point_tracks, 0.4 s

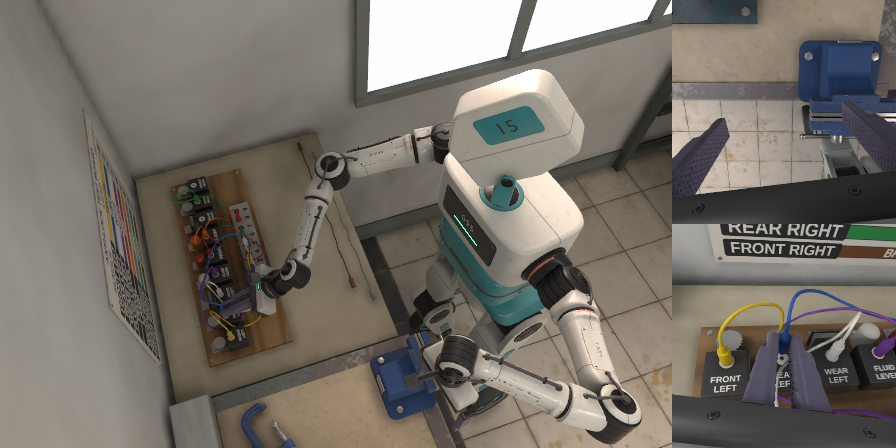R -300 233 1617, -77 41 49, -11 -84 53, 13. L 227 376 1289, 2 53 85, -45 -75 48, 128. Base. Camera 1576, -2 -53 -85
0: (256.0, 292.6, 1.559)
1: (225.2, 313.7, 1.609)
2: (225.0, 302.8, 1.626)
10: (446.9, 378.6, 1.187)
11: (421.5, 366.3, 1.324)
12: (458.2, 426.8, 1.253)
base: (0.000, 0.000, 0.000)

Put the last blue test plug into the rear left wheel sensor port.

0: (256.4, 293.2, 1.562)
1: (225.9, 311.9, 1.616)
2: (225.8, 305.2, 1.627)
10: (447.0, 378.6, 1.187)
11: (421.6, 366.3, 1.324)
12: (458.3, 426.8, 1.253)
